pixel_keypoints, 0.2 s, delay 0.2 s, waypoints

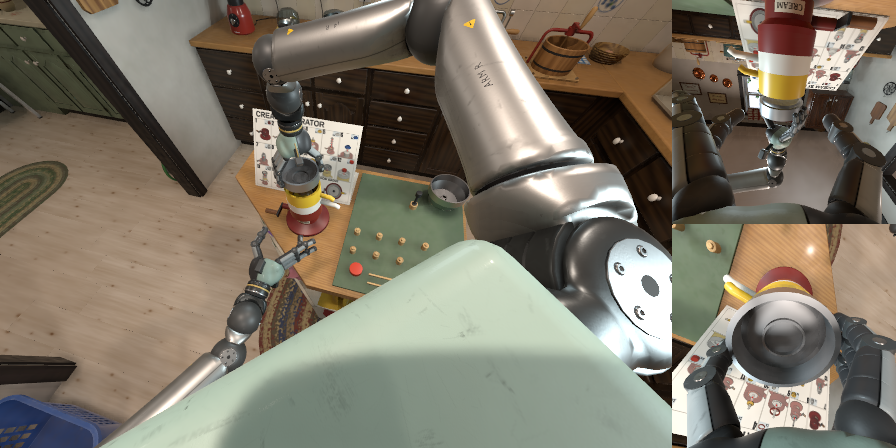R -111 -155 683, 0 54 84, -94 29 -18, 114, tips 0 -67 145, 23 60 147, 0 65 146, -23 61 147. L -158 35 655, 25 -82 52, -97 -21 14, 93, tips 0 56 145, 23 -99 132, 0 -54 146, -23 -99 133. Base. Head -29 57. Camera 741, 0 -54 -84

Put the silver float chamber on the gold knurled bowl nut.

R459385537482425530445439534t500524503i500488501m500482503r500486501 L428573501429510499462522501t500500500i500497496m500499500r500497496 B500500501 E502500
